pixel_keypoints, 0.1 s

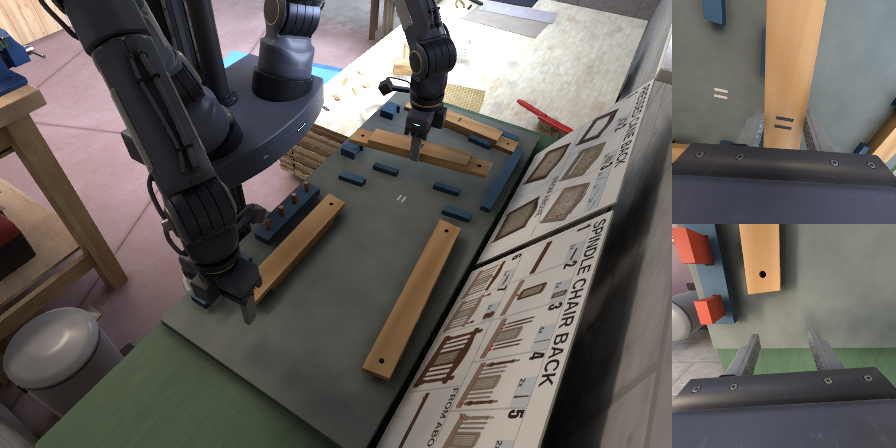R -168 133 711, 0 67 74, 88 36 -32, 60. L 188 -173 1002, 3 63 77, 41 -71 57, 45. Base. Camera 719, 0 -67 -74

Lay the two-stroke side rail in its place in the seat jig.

R381554500 L581344474579397475570421482 B500500500
